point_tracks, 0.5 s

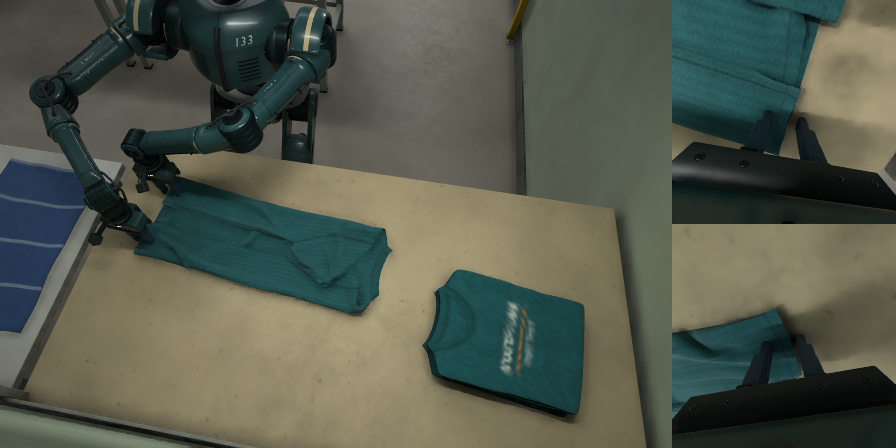R -535 39 1247, 11 50 86, -95 -19 23, 35. L -485 -98 1321, 10 51 85, -96 -18 22, 35. Base. Camera 1934, 1 -48 -88
0: (119.9, 214.7, 1.144)
1: (150.8, 238.9, 1.241)
2: (134.0, 235.0, 1.254)
10: (151.5, 164.4, 1.219)
11: (161.8, 188.2, 1.327)
12: (178.2, 191.2, 1.315)
base: (0.000, 0.000, 0.000)

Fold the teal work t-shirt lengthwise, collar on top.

0: (120.7, 215.3, 1.145)
1: (150.7, 239.0, 1.242)
2: (139.1, 236.6, 1.253)
10: (151.7, 164.8, 1.221)
11: (166.8, 189.5, 1.327)
12: (178.0, 191.2, 1.316)
